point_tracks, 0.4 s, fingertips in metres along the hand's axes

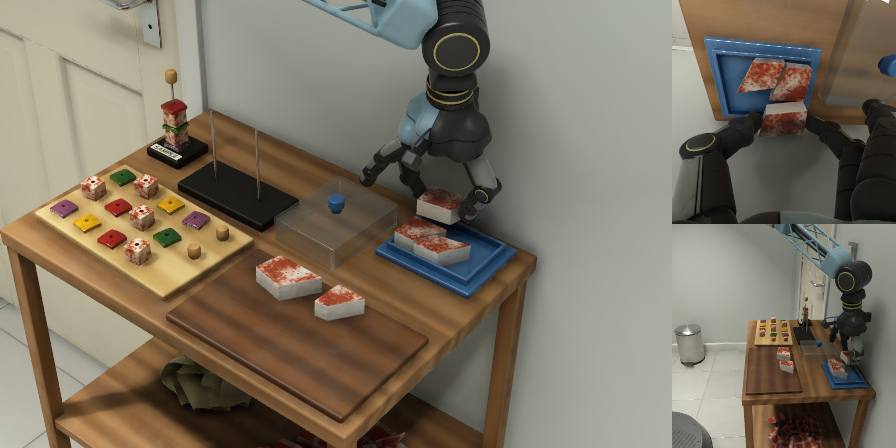R 146 -38 1538, 2 69 72, -80 -42 43, 54, tips 0 -40 176, 30 105 171, 0 37 178, -30 105 171. Camera 967, 1 -80 -60
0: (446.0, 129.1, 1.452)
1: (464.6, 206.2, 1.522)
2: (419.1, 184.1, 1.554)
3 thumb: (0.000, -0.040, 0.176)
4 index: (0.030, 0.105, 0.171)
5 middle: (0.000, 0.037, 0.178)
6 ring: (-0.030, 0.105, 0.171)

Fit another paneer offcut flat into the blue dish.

0: (447.5, 129.6, 1.456)
1: (461.0, 203.8, 1.530)
2: (425.1, 185.8, 1.556)
3 thumb: (0.000, -0.037, 0.175)
4 index: (0.030, 0.106, 0.171)
5 middle: (0.000, 0.032, 0.177)
6 ring: (-0.030, 0.106, 0.171)
